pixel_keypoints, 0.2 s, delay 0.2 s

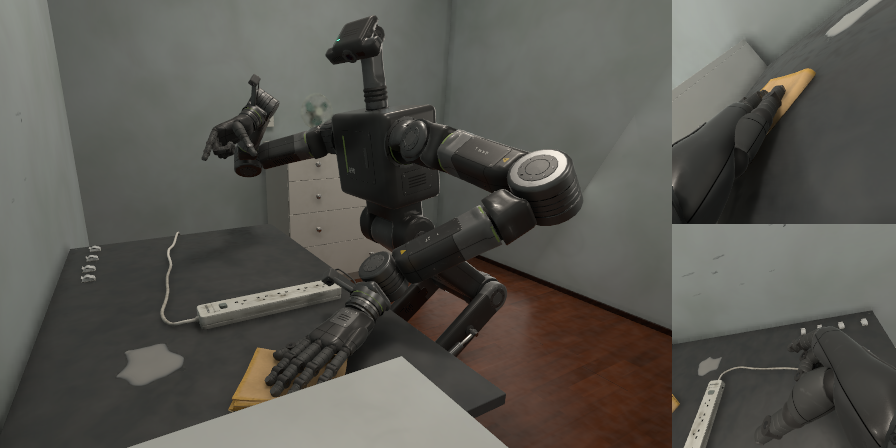R -266 -173 987, 21 82 -53, -98 13 -18, 72, tips 15 -12 123, 15 106 124, 6 43 74, -10 40 66, -21 39 60. L -33 261 624, -24 97 -6, 57 19 80, 30, tips 56 -104 74, 27 -144 96, 4 -154 101, -18 -145 97, -40 -123 85. Camera 1118, 0 -96 -26

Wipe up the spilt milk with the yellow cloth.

R390346499410393499375398500t500500500i500500500m500500501r500500500l500500500 L481644482468751485451754513t499500500i501504504m502506507r501504504l500500500
